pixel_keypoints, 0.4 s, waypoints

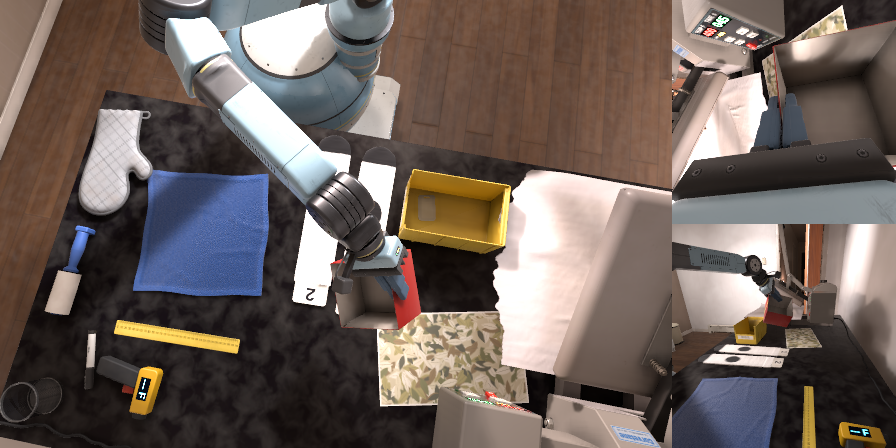R 116 123 802, 49 68 55, -80 10 59, 7. Camera 1106, 0 -23 -97

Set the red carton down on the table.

R483604557507669555497669543
